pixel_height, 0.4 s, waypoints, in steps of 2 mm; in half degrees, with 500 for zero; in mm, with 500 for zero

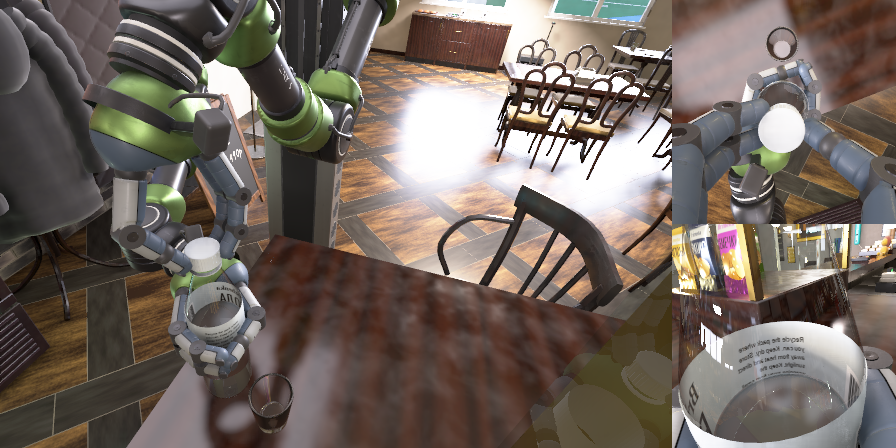R -90 332 201, 37 0 -93, -93 0 -37, 0, tips 0 -6 142, 12 2 142, -12 2 142. L -109 225 246, 19 97 -16, -68 1 -74, 22, tips 0 20 145, 12 -19 146, -12 -20 146. Camera 1546, 5 60 80, 100 -8 0

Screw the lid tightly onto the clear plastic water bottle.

R222358607500500500500t500509496i500493497m500493497 L200248660500568501485t500478491i500517493m500518493
